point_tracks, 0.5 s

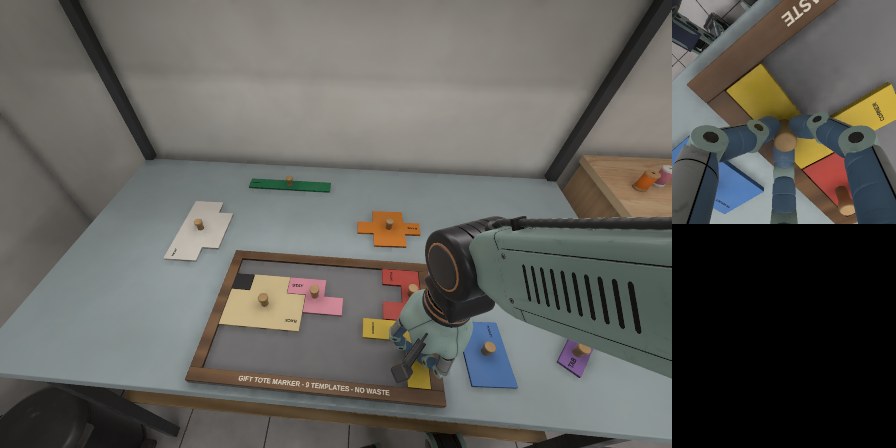R 134 202 492, -2 67 74, -32 -71 63, 9, tips 0 -12 146, 12 7 146, -10 6 146. Base. Camera 528, 0 -68 -73
0: (438.3, 315.1, 0.403)
1: (422.7, 356.9, 0.483)
2: (413.9, 339.7, 0.501)
3: (0.000, -0.012, 0.146)
4: (0.012, 0.007, 0.146)
5: (-0.010, 0.006, 0.146)
base: (0.000, 0.000, 0.000)

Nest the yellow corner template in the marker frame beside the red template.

0: (438.0, 315.5, 0.404)
1: (426.0, 364.0, 0.477)
2: (410.5, 333.7, 0.509)
3: (0.000, -0.023, 0.146)
4: (0.020, 0.012, 0.146)
5: (-0.020, 0.012, 0.146)
